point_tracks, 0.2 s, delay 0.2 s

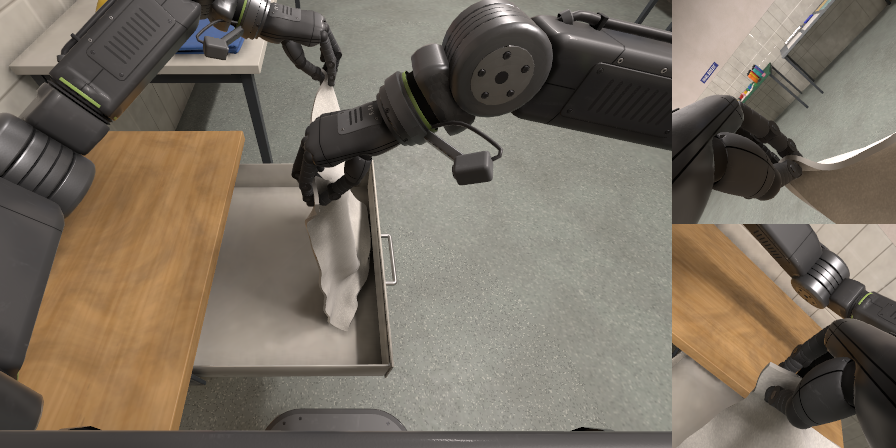R -15 -32 364, -24 56 79, -97 -12 -20, 0, tips 16 38 102, 18 50 106, 3 44 104, -11 43 103, -23 44 92. L -18 -225 500, 36 46 81, -93 22 29, 0, tips 16 -40 102, 20 -47 106, 3 -43 103, -10 -41 102, -23 -42 91. Base. Head 0 55. Camera 1333, 0 -57 -82
0: (350.7, 104.1, 0.269)
1: (330.1, 196.2, 0.366)
2: (312.7, 193.8, 0.362)
3: (0.016, 0.038, 0.102)
4: (0.018, 0.050, 0.106)
5: (0.003, 0.044, 0.104)
6: (-0.011, 0.043, 0.103)
7: (-0.023, 0.044, 0.092)
10: (285.9, -2.6, 0.402)
11: (317.7, 79.3, 0.503)
12: (329.6, 74.7, 0.497)
13: (0.016, -0.040, 0.102)
14: (0.020, -0.047, 0.106)
15: (0.003, -0.043, 0.103)
16: (-0.010, -0.041, 0.102)
17: (-0.023, -0.042, 0.091)
base: (0.000, 0.000, 0.000)
head: (0.001, 0.961)

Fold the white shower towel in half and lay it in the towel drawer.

0: (307.2, 111.4, 0.273)
1: (301.4, 200.4, 0.371)
2: (283.8, 198.4, 0.367)
3: (0.017, 0.062, 0.088)
4: (0.017, 0.029, 0.097)
5: (0.004, 0.040, 0.101)
6: (-0.011, 0.042, 0.102)
7: (-0.023, 0.043, 0.092)
10: (261.0, 2.9, 0.406)
11: (295.9, 83.0, 0.507)
12: (307.6, 78.8, 0.502)
13: (0.017, -0.065, 0.087)
14: (0.016, -0.028, 0.097)
15: (0.004, -0.038, 0.101)
head: (0.001, 0.960)
